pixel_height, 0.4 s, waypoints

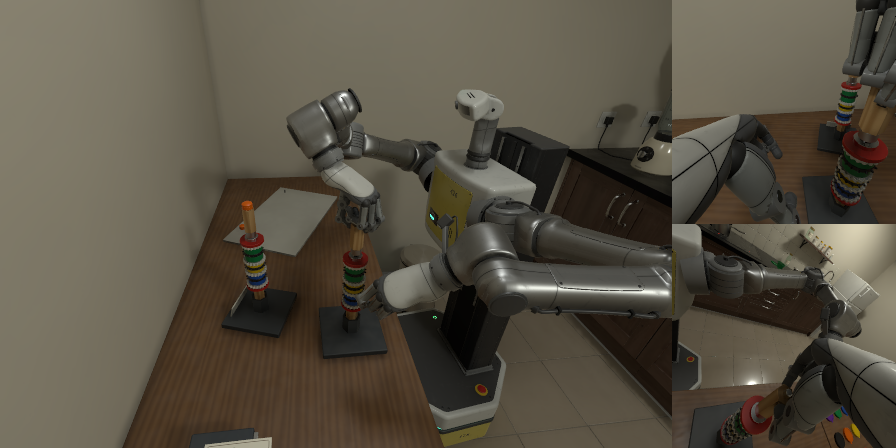R 53 384 612, 0 100 0, 85 0 -52, 12, tips 16 31 122, 18 70 124, 7 47 80, -11 44 71. L 99 480 497, -19 87 46, 92 0 38, 32, tips 14 -17 123, 16 -84 124, 7 -47 80, -11 -43 71. Base. Camera 710, 1 52 85, 100 -2 0

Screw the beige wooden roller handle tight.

R356227325500530500488t501515495i502485493m500500497r500500498 L380298230500500500499t500501500i500500499m500500500r500500500 B500500500
